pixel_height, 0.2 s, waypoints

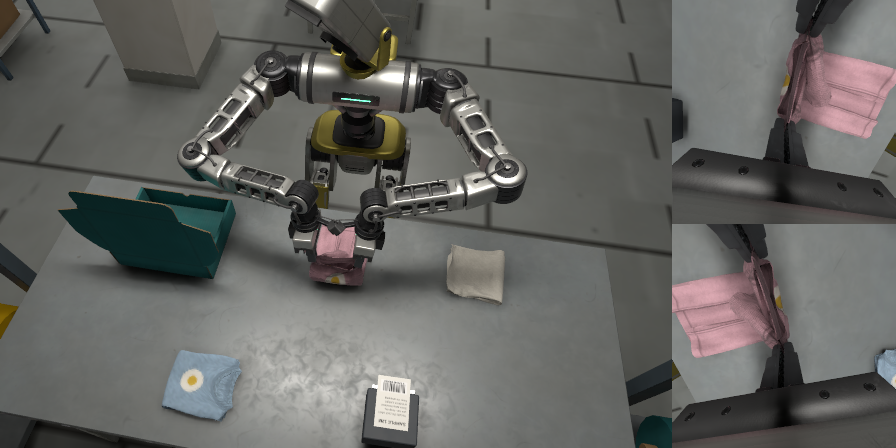R -61 1073 587, 8 98 -19, -17 -17 -97, 4. L 59 1073 570, -13 98 -16, 14 17 98, 3. Base. Camera 1207, 0 84 54, 100 0 0

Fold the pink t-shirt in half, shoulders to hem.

R313247136496501501502 L359253136496499500497 B500500500
